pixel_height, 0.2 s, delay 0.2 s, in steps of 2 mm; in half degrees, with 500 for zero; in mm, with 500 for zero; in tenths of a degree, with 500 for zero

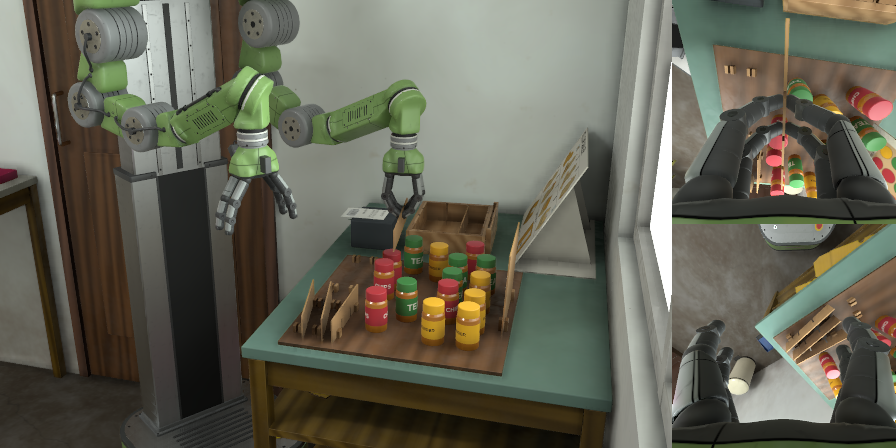R -166 481 1402, 0 100 0, 80 0 60, 126, tips 18 -74 147, 18 74 147, -18 74 147, -18 -74 147. L 143 545 1626, -1 100 1, 98 1 -21, 0, tips 18 7 146, 18 -6 146, -18 -6 146, -18 7 146. Base. Camera 1502, -1 33 94, 100 2 0

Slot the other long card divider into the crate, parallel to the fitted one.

R256217511 L433203479500502499500t500479488i500531480m500531480r500469480 B500500500
